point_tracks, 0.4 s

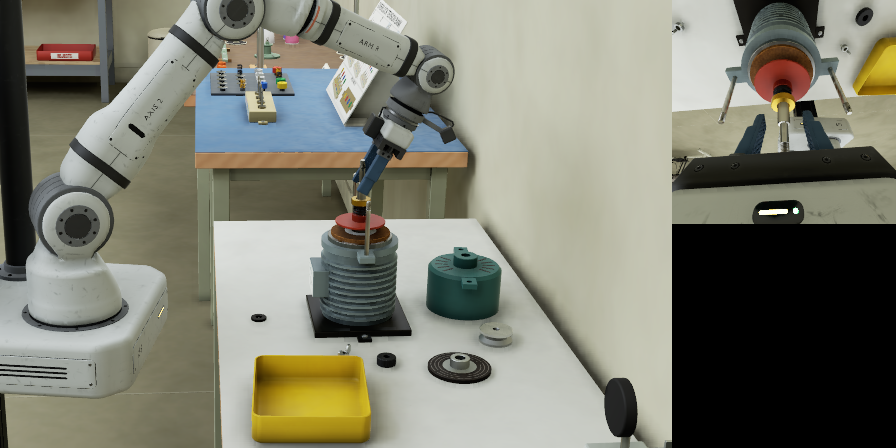R 46 -73 1939, -49 84 23, 11 33 -94, 48. Base. Camera 1531, 3 -95 -32
0: (397.0, 121.5, 1.911)
1: (359.2, 175.3, 1.971)
2: (364.5, 186.8, 1.907)
base: (0.000, 0.000, 0.000)

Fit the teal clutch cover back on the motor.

0: (403.0, 81.9, 1.893)
1: (365.6, 137.4, 1.957)
2: (371.7, 149.0, 1.885)
